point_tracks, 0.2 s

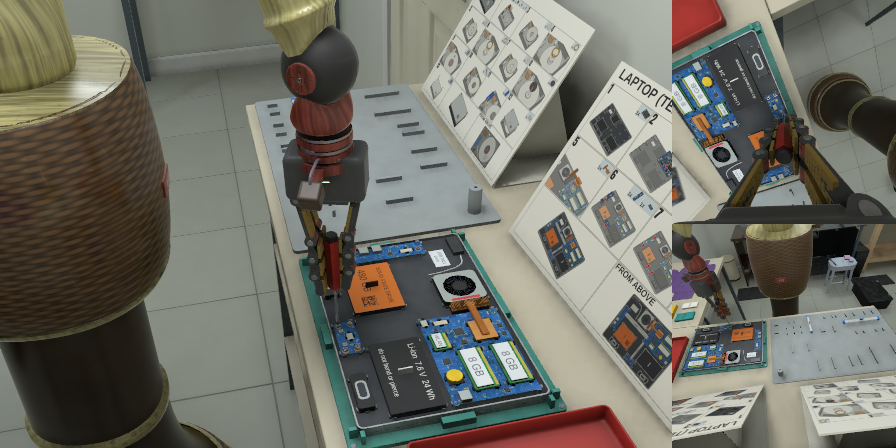R -2 62 941, 5 82 56, -99 -4 15, 16. Camera 1539, -5 -83 -56
0: (327.4, 191.4, 0.874)
1: (347.1, 273.2, 0.939)
2: (319.0, 271.8, 0.944)

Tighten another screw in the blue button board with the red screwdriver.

0: (327.4, 192.9, 0.874)
1: (340.9, 274.2, 0.940)
2: (325.2, 273.5, 0.943)
